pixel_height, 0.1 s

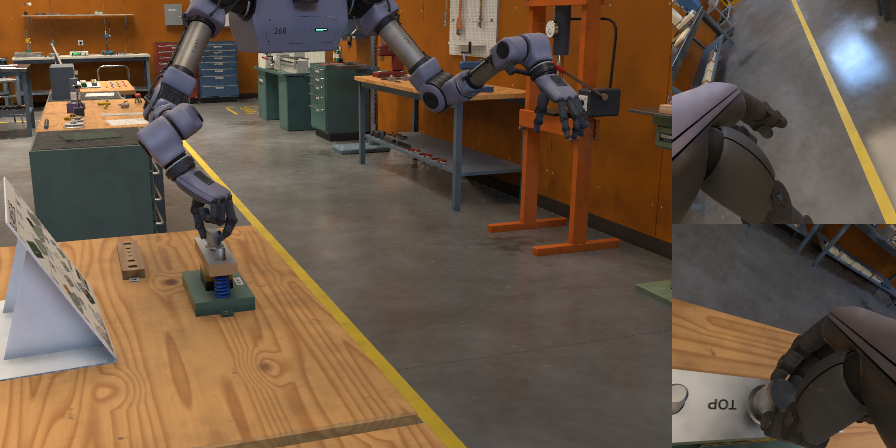R -259 432 1637, -1 100 0, 98 1 -18, 25, tips 15 24 124, 22 64 126, 5 64 125, -11 40 66, -27 38 60. L 530 278 1995, 0 100 0, -49 0 87, 96, tips 15 12 123, 26 -105 124, 5 -106 125, -16 -106 122, -40 -102 103. Base. Camera 571, 0 25 97, 100 1 0

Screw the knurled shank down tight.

R213232139499555499483t501512497i500494498m500492498r500500497l500500497 L552130293500500500500 B500500500
